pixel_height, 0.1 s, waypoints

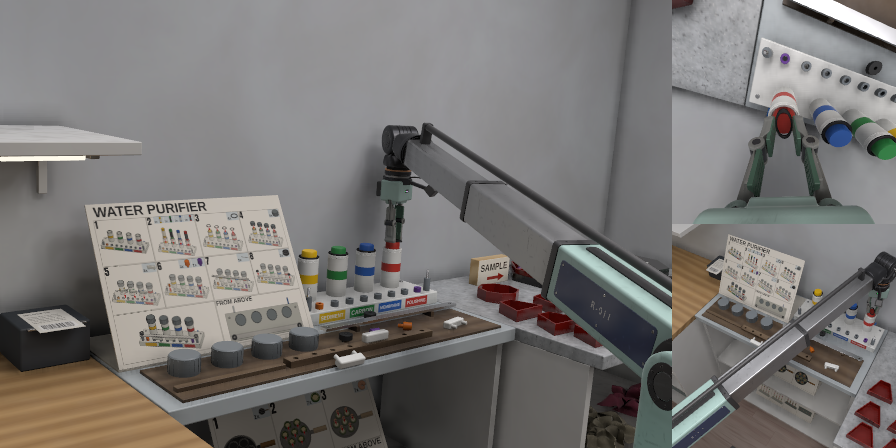R 159 339 1839, 0 100 0, -50 0 -86, 22. Base. Camera 495, 1 17 99, 100 -6 0

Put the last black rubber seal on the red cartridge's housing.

R393234157500501500529 B499500500
